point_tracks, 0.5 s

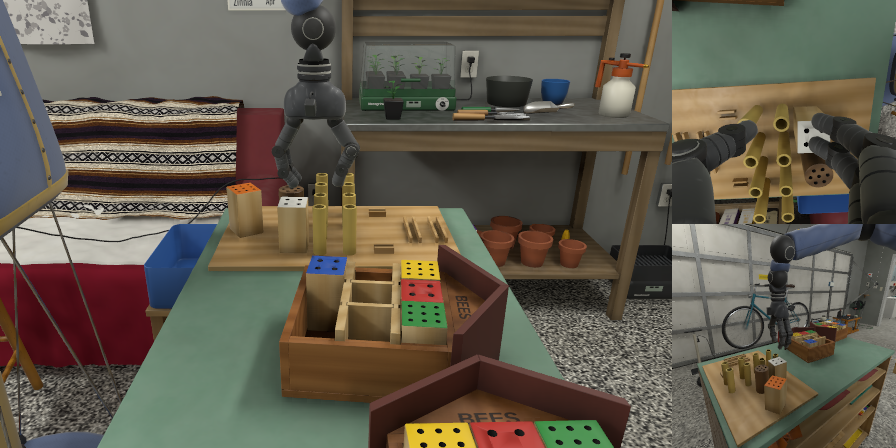R -38 -91 1029, 0 93 37, -99 -4 12, 61, tips 0 -43 176, 15 41 178, -15 41 178. Base. Camera 1319, 0 -92 -38
0: (313.9, 111.1, 0.984)
1: (336.3, 175.6, 1.024)
2: (293.8, 174.2, 1.034)
3: (0.000, -0.043, 0.176)
4: (0.015, 0.041, 0.178)
5: (-0.015, 0.041, 0.178)
base: (0.000, 0.000, 0.000)

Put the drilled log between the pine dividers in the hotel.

0: (291.0, 106.2, 1.080)
1: (312.4, 165.3, 1.120)
2: (273.7, 164.0, 1.130)
4: (0.015, 0.042, 0.178)
5: (-0.015, 0.042, 0.178)
